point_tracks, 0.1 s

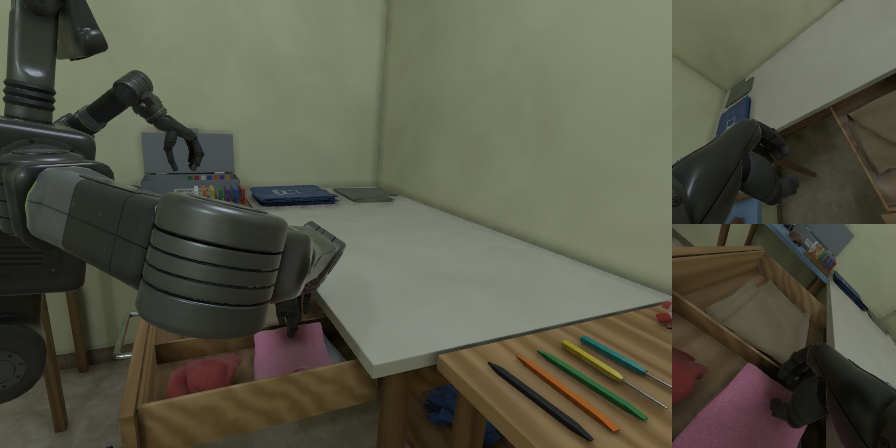R -92 195 732, -5 95 31, -37 -30 88, 29, tips 15 26 124, 21 70 125, 4 70 125, -12 69 122, -27 71 109. L -416 -159 1042, -4 96 26, -84 12 -53, 31, tips 15 -24 124, 21 -70 125, 4 -70 126, -12 -70 122, -28 -72 109. Base. Camera 1139, 4 -96 -26
0: (287.9, 267.2, 0.695)
1: (290.4, 331.2, 0.710)
2: (283.8, 317.6, 0.753)
3: (0.015, 0.026, 0.124)
4: (0.021, 0.070, 0.125)
5: (0.004, 0.070, 0.125)
6: (-0.012, 0.069, 0.122)
7: (-0.027, 0.071, 0.109)
10: (180.2, 119.7, 1.011)
11: (173.4, 165.3, 1.029)
12: (193.1, 164.7, 1.056)
13: (0.015, -0.024, 0.124)
14: (0.021, -0.070, 0.125)
15: (0.004, -0.070, 0.126)
16: (-0.012, -0.070, 0.122)
17: (-0.028, -0.072, 0.109)
base: (0.000, 0.000, 0.000)

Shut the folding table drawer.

0: (287.7, 260.5, 0.691)
1: (290.3, 325.3, 0.706)
2: (283.4, 311.4, 0.751)
3: (0.015, 0.024, 0.124)
4: (0.021, 0.071, 0.125)
5: (0.004, 0.070, 0.126)
6: (-0.012, 0.070, 0.122)
7: (-0.027, 0.073, 0.109)
13: (0.015, -0.023, 0.124)
14: (0.021, -0.071, 0.125)
